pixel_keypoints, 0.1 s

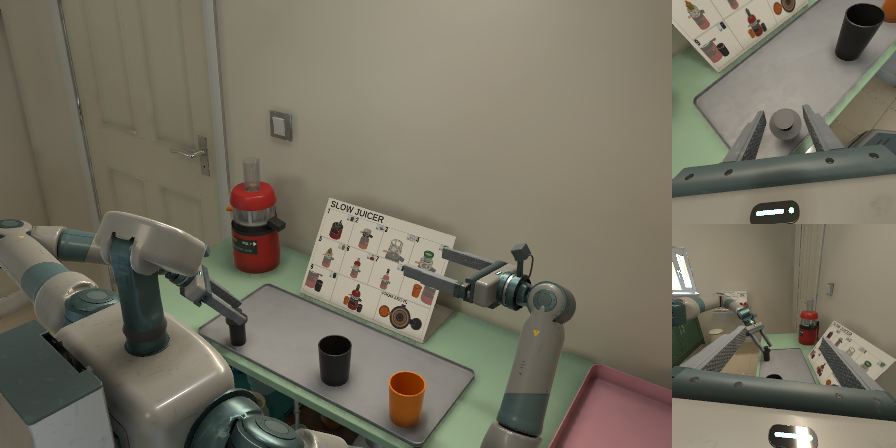R 191 78 1268, -75 -25 62, 66 -21 72, 128. L -258 228 1627, 64 58 50, 27 44 -86, 64. Camera 1057, 1 -89 -46

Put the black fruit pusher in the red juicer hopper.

R644582500571570500611542500 L367593501403643501399616501
